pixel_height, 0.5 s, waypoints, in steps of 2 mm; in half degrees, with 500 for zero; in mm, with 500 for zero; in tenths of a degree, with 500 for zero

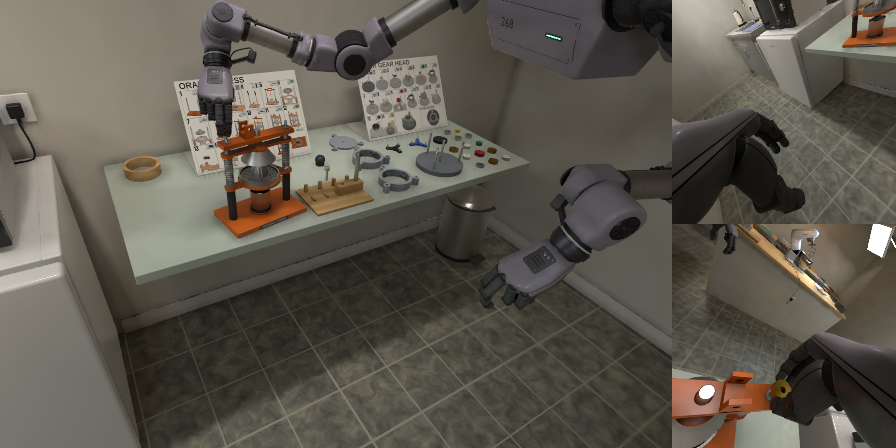R -242 416 951, -5 100 -2, 17 -1 -98, 20, tips 15 29 124, 22 63 125, 5 64 126, -12 43 56, -28 40 51. L 344 531 547, 8 98 19, 96 -12 25, 59, tips 15 -9 124, 24 -84 125, 5 -84 126, -11 -40 66, -27 -37 60. Base. Camera 1479, 3 58 81, 100 -6 0

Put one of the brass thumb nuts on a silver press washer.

R225133524500500500485t502520494i499492497m500490496r500499500l500499500 L505293474500500500499t500500500i500500500m500500500r500499499l500500499 B500500500
